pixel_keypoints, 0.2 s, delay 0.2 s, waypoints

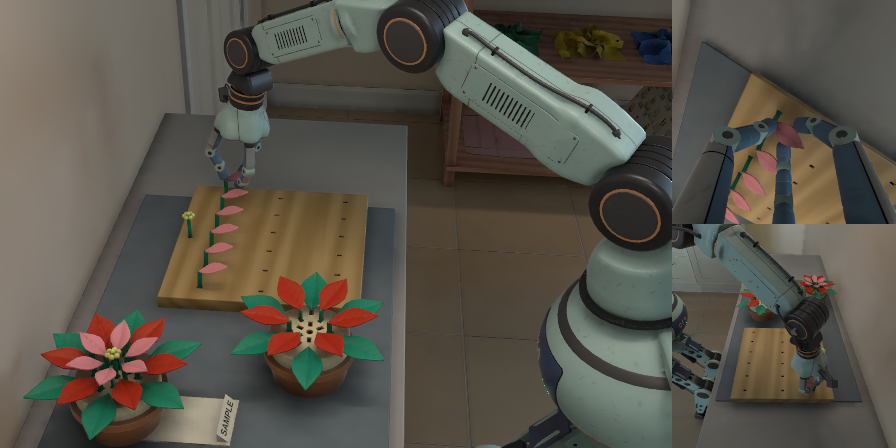R -183 -90 1646, -18 79 58, 98 18 7, 24, tips 0 -19 148, 19 10 147, -18 10 147. Base. Camera 976, 2 -81 -59

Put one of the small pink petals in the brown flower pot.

R406340500389422500408428500t500506498i497499499m503500500 B499500500
